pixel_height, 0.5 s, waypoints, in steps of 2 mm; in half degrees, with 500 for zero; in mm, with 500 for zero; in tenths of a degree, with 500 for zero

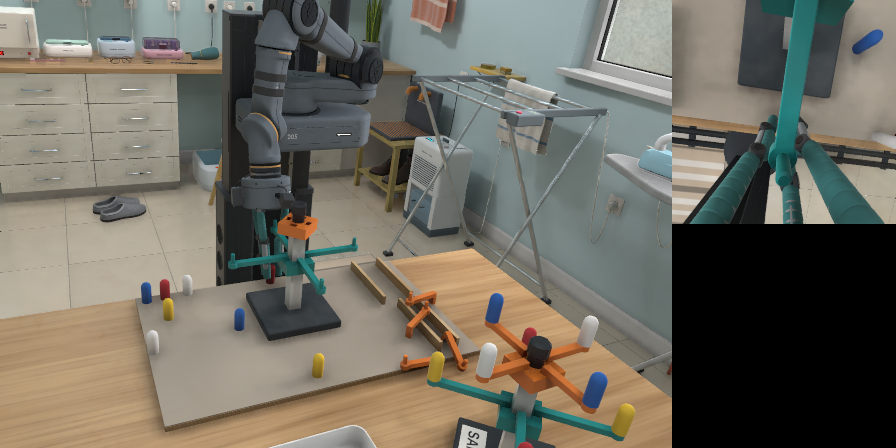R -86 608 1032, 11 96 -25, -26 -22 -94, 19. Base. Camera 1467, 4 43 90, 100 -9 0

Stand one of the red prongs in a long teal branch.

R260251437500500500490 B500500500
